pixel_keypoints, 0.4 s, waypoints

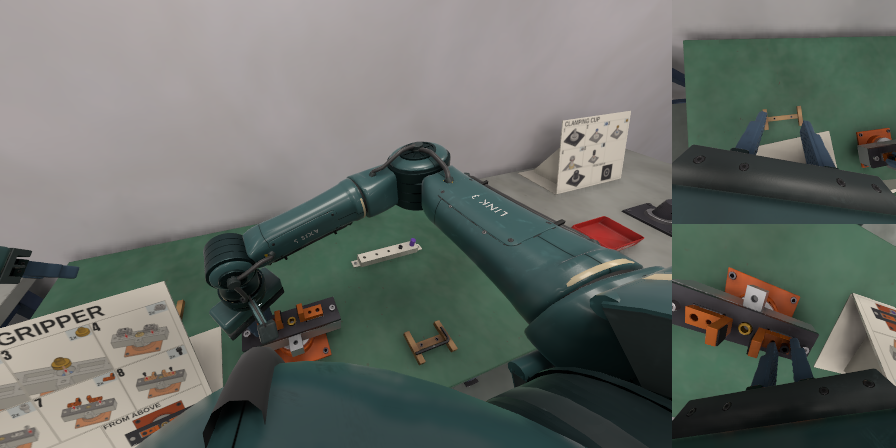R -151 203 453, -2 73 68, -62 53 -58, 19. L -488 82 383, 1 30 95, 100 0 -1, 48. Base. Head -17 43. Camera 1425, 0 -73 -68

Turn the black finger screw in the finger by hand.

R410601500427640492424655509 L117556501 B500499500
